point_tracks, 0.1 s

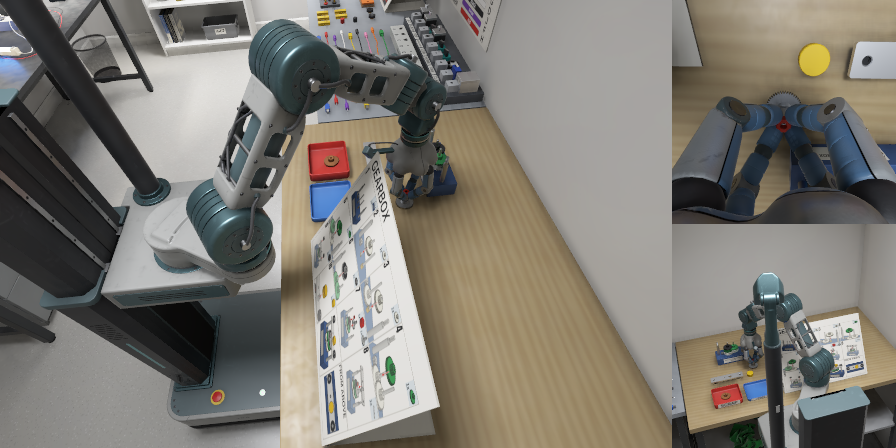R 173 -83 873, 5 60 80, 64 -63 44, 11, tips 0 -16 157, 15 0 158, 0 15 158, -16 0 158. Base. Camera 1553, -5 -60 -80
0: (411.2, 151.9, 0.778)
1: (401.8, 192.9, 0.866)
2: (408.9, 185.4, 0.880)
3: (0.000, -0.016, 0.157)
4: (0.015, 0.000, 0.158)
5: (0.000, 0.015, 0.158)
6: (-0.016, 0.000, 0.158)
base: (0.000, 0.000, 0.000)

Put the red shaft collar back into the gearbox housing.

0: (411.3, 151.2, 0.776)
1: (403.2, 191.0, 0.867)
2: (407.7, 186.2, 0.876)
3: (0.000, -0.012, 0.156)
4: (0.009, 0.000, 0.155)
5: (0.000, 0.009, 0.155)
6: (-0.009, 0.000, 0.155)
